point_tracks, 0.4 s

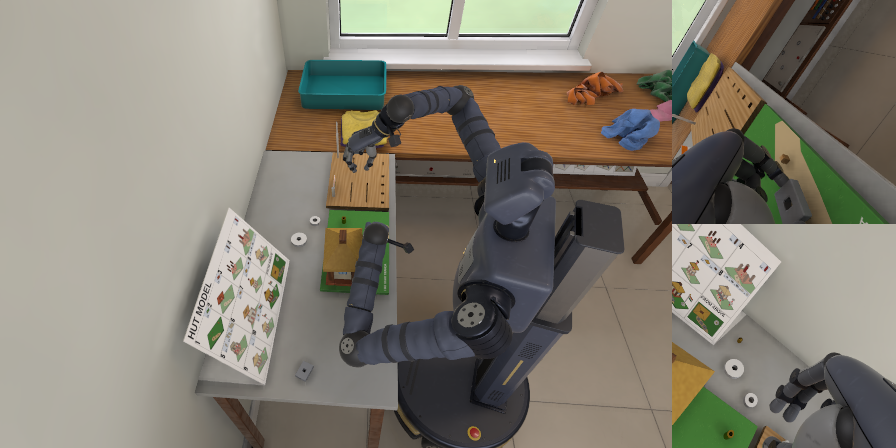R 74 -172 1277, 3 63 77, -100 0 4, 21, tips 15 29 124, 24 64 125, 6 65 125, -10 40 66, -21 39 60. L 133 77 1417, -14 59 80, -32 73 -60, 21, tips 15 -22 124, 15 -71 125, 7 -44 66, -10 -42 59, -21 -41 53. Base. Camera 1187, -4 -64 -77
0: (359.9, 134.1, 1.184)
1: (366.2, 165.8, 1.276)
2: (352.7, 165.9, 1.278)
3: (0.015, 0.029, 0.124)
4: (0.024, 0.064, 0.125)
5: (0.006, 0.065, 0.125)
6: (-0.010, 0.040, 0.066)
7: (-0.021, 0.039, 0.060)
10: (383.1, 225.0, 1.321)
11: (373.2, 250.7, 1.404)
12: (376.5, 241.4, 1.429)
13: (0.015, -0.022, 0.124)
14: (0.015, -0.071, 0.125)
15: (0.007, -0.044, 0.066)
16: (-0.010, -0.042, 0.059)
17: (-0.021, -0.041, 0.053)
base: (0.000, 0.000, 0.000)

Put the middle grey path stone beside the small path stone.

0: (360.0, 134.1, 1.184)
1: (366.2, 165.8, 1.276)
2: (352.9, 165.9, 1.278)
5: (0.006, 0.064, 0.125)
7: (-0.021, 0.039, 0.059)
10: (383.1, 227.0, 1.328)
11: (373.9, 250.7, 1.416)
12: (375.9, 244.8, 1.432)
13: (0.016, -0.028, 0.123)
14: (0.016, -0.065, 0.124)
